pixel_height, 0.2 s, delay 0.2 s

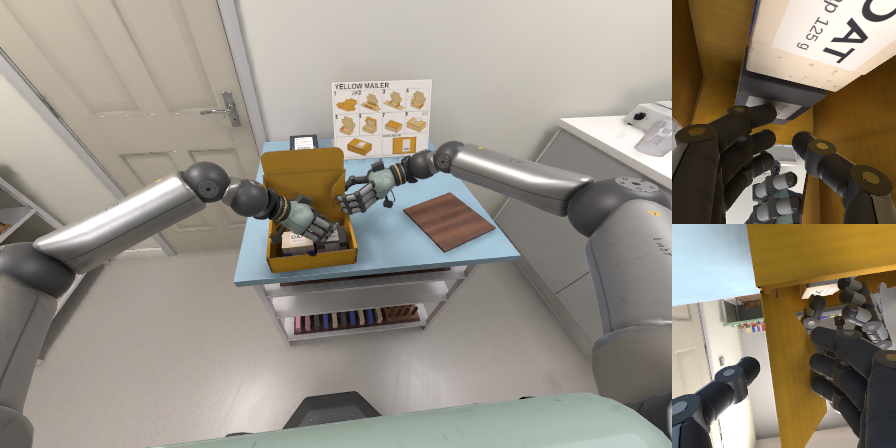R 18 417 496, -93 34 -16, 14 -7 -99, 40, tips 0 -29 144, 23 30 146, 0 29 146, -23 30 146. L -26 466 430, 66 69 31, -43 -1 90, 13, tips 0 16 145, 23 -15 146, 0 -14 147, -23 -15 147. Base. Head -6 47. Camera 549, 0 73 68, 100 0 0

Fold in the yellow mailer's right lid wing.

R336195131497500500487t500508499i500494499m500494499r500494499 L326229066499500501501t500500500i500474506m500500500r500500500 B500500500
